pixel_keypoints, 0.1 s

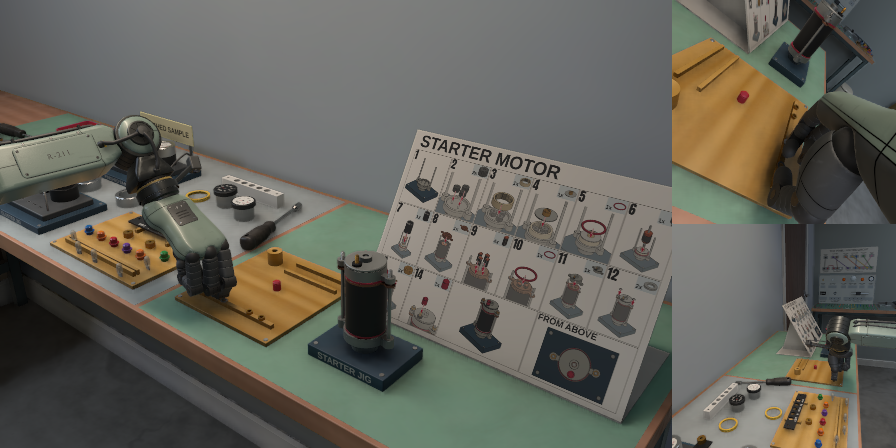R -203 112 1099, 3 92 40, 72 26 -65, 5, tips 22 39 129, 24 74 130, 8 52 90, -13 48 79. Base. Camera 580, -1 -91 -42

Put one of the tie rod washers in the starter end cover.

R363503501t500500500i500500500m500500500r500500499 B500500500
